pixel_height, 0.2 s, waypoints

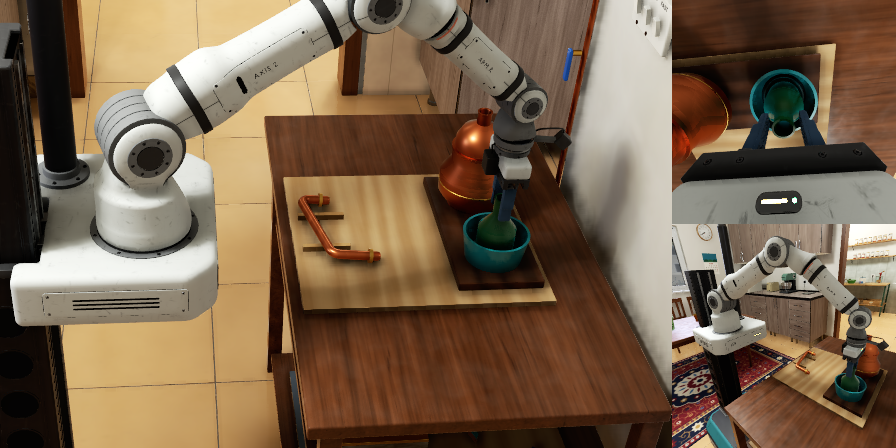R 365 1119 1632, -1 100 0, 12 0 -99, 42. Base. Camera 1263, 3 58 81, 100 -6 0

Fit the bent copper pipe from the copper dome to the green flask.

R498198160500500497507 B500500500
